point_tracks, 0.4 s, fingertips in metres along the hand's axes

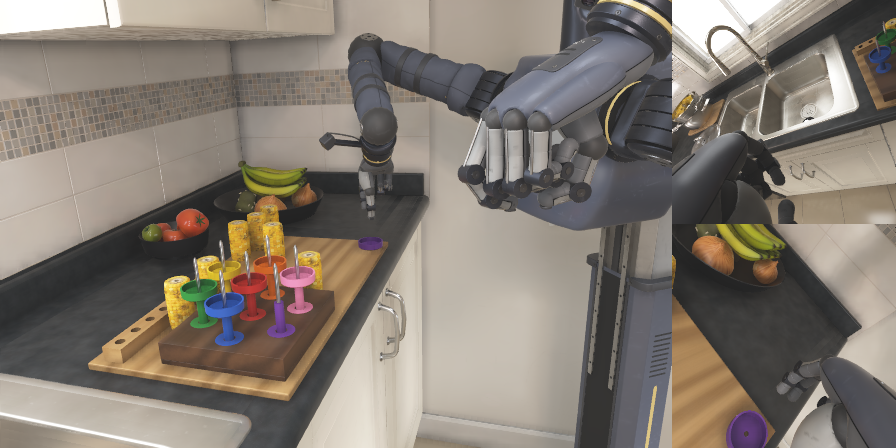R 75 -35 1191, 6 95 30, -3 -30 95, 62, tips 15 8 124, 24 85 125, 7 85 126, -10 41 65, -22 39 59. L 152 -7 420, 5 95 30, 99 -8 7, 6, tips 17 -32 106, 18 -63 108, 7 -43 74, -10 -40 66, -22 -39 60. Base. Camera 437, -6 -95 -31
0: (366.7, 154.1, 1.154)
1: (370.4, 212.6, 1.152)
2: (367.1, 202.5, 1.230)
3 thumb: (0.015, 0.008, 0.124)
4 index: (0.024, 0.085, 0.125)
5 middle: (0.007, 0.085, 0.126)
6 ring: (-0.010, 0.041, 0.065)
7 little: (-0.022, 0.039, 0.059)
10: (537.5, 53.9, 0.383)
11: (544.5, 212.5, 0.421)
12: (511.9, 215.2, 0.419)
13 thumb: (0.017, -0.032, 0.106)
14 index: (0.018, -0.063, 0.108)
15 middle: (0.007, -0.043, 0.074)
16 ring: (-0.010, -0.040, 0.066)
17 little: (-0.022, -0.039, 0.060)
base: (0.000, 0.000, 0.000)

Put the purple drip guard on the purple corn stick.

0: (367.2, 180.5, 1.172)
1: (370.9, 238.3, 1.169)
2: (367.5, 226.6, 1.247)
3 thumb: (0.015, 0.009, 0.124)
6 ring: (-0.010, 0.041, 0.066)
10: (536.9, 54.5, 0.383)
11: (544.0, 213.1, 0.420)
12: (511.5, 215.8, 0.418)
14 index: (0.018, -0.062, 0.108)
15 middle: (0.007, -0.044, 0.073)
17 little: (-0.022, -0.040, 0.059)
